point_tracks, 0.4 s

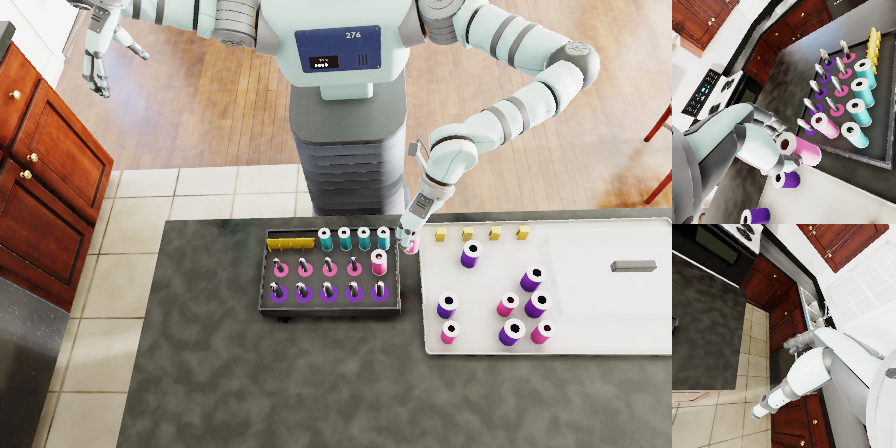R -370 -264 845, 10 47 88, -58 75 -34, 81, tips 13 -10 103, 18 89 104, 3 90 105. L 150 19 957, 10 47 88, 60 -73 32, 26, tips 13 -20 104, 18 -59 105, 3 -58 105. Base. Camera 1046, -10 -47 -88
0: (85.8, 13.8, 0.740)
1: (143.9, 54.2, 0.862)
2: (102.3, 91.0, 0.828)
3: (0.013, -0.010, 0.103)
4: (0.018, 0.089, 0.104)
5: (0.003, 0.090, 0.105)
10: (413.0, 202.1, 0.852)
11: (417.0, 224.3, 0.965)
12: (404.1, 241.5, 0.950)
13: (0.013, -0.020, 0.104)
14: (0.018, -0.059, 0.105)
15: (0.003, -0.058, 0.105)
base: (0.000, 0.000, 0.000)

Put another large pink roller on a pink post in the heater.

0: (85.3, 14.1, 0.740)
1: (143.5, 54.4, 0.862)
2: (101.9, 91.2, 0.828)
10: (357.0, 208.8, 0.859)
11: (365.0, 233.0, 0.969)
12: (355.8, 244.5, 0.959)
13: (0.014, -0.032, 0.101)
14: (0.018, -0.050, 0.103)
15: (0.004, -0.053, 0.103)
